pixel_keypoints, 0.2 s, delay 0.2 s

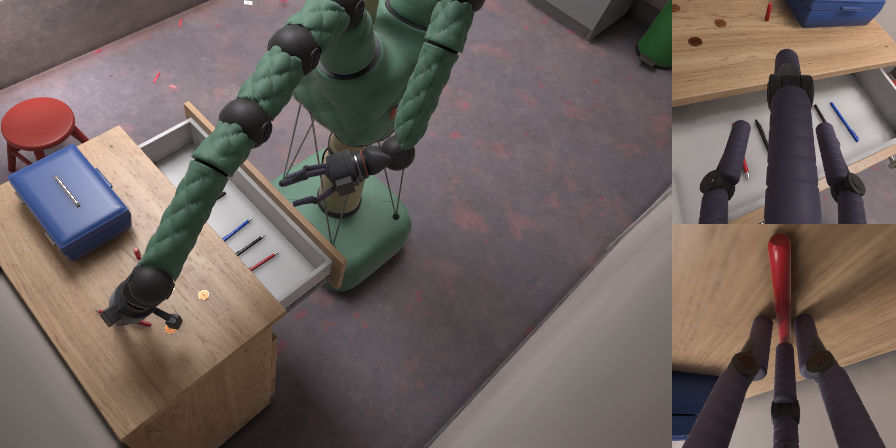R -464 194 1165, -54 36 76, 22 93 -29, 19. L -97 -81 1206, -95 30 9, -32 -92 -25, 60. Camera 1931, 11 -53 -84

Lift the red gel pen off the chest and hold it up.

R300615502285628500286642505 L506419500
